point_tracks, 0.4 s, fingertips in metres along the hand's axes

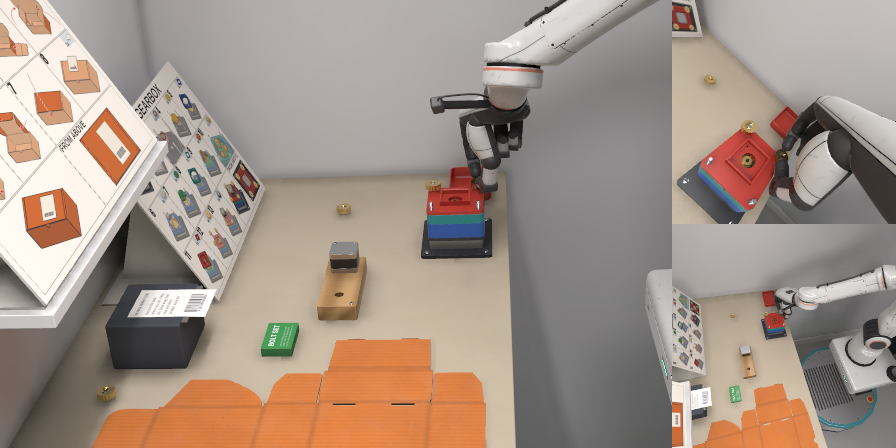R 243 -67 1875, 8 87 48, -11 -47 87, 7, tips 24 45 154, 26 85 156, 9 62 98, -14 58 87, -31 57 79. Base. Camera 1677, -9 -89 -44
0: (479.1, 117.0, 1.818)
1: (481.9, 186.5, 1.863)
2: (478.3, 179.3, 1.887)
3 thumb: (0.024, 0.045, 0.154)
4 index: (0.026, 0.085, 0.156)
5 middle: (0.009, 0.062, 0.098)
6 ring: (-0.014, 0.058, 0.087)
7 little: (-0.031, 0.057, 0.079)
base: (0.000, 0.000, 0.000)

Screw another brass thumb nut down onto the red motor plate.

0: (475.9, 118.1, 1.818)
1: (476.6, 186.5, 1.868)
2: (483.1, 181.6, 1.881)
3 thumb: (0.025, 0.050, 0.153)
4 index: (0.026, 0.080, 0.155)
5 middle: (0.009, 0.062, 0.096)
6 ring: (-0.014, 0.059, 0.085)
7 little: (-0.030, 0.056, 0.079)
